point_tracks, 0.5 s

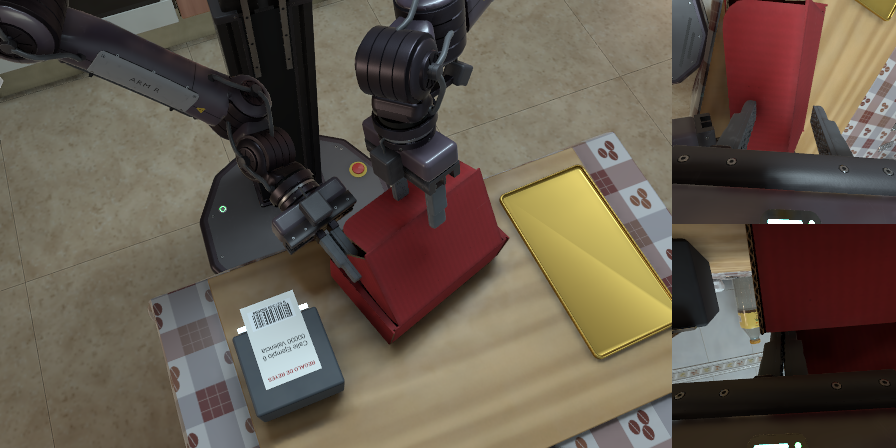R 28 63 773, 61 78 -15, 78 -57 24, 2. L 103 -27 717, 21 62 75, 59 53 -60, 57. Base. Camera 840, 0 -41 -91
0: (302.1, 201.1, 0.791)
1: (349.3, 274.1, 0.770)
2: (361.9, 264.5, 0.775)
10: (406.2, 130.5, 0.627)
11: (438.5, 217.9, 0.694)
12: (397.0, 186.6, 0.740)
base: (0.000, 0.000, 0.000)

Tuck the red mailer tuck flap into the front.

0: (302.2, 200.8, 0.788)
1: (349.4, 274.3, 0.768)
2: (362.5, 264.2, 0.774)
10: (433.2, 175.4, 0.636)
11: (443.8, 244.4, 0.729)
12: (403.3, 204.0, 0.758)
